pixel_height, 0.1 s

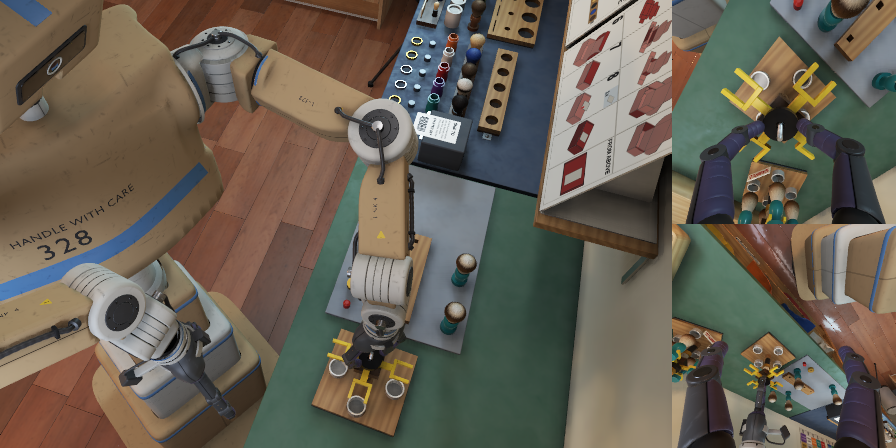R -175 878 294, 20 98 10, -46 0 89, 126, tips 0 -74 146, 0 74 147. L 93 1003 363, -1 100 1, 91 0 42, 37, tips 0 23 146, 0 -31 146. Base. Camera 1151, 2 84 54, 100 -2 0

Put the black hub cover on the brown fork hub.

R210368273t500500500i500500500 L372355145500500500485t500495499i500507499 B500500500
